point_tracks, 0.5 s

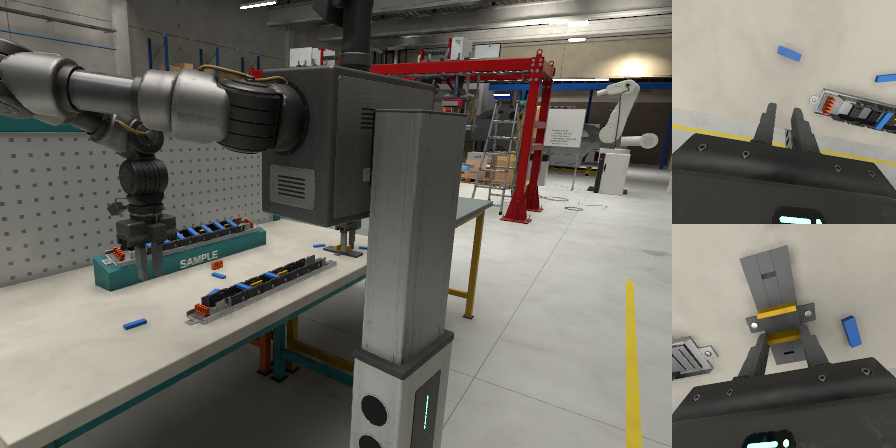R 44 87 1586, -3 97 23, 55 -18 81, 43. L -403 105 917, -4 97 23, 56 -17 81, 22. Base. Camera 476, 4 -97 -23
0: (348.0, 214.9, 1.558)
1: (342.1, 248.0, 1.560)
2: (351.0, 244.4, 1.611)
10: (145.8, 217.6, 0.889)
11: (158.1, 269.0, 0.934)
12: (140.3, 274.2, 0.900)
base: (0.000, 0.000, 0.000)

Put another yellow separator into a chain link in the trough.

0: (343.3, 202.7, 1.516)
1: (337.9, 236.4, 1.523)
2: (345.9, 233.5, 1.566)
10: (145.7, 217.7, 0.889)
11: (158.0, 269.1, 0.934)
12: (140.2, 274.2, 0.900)
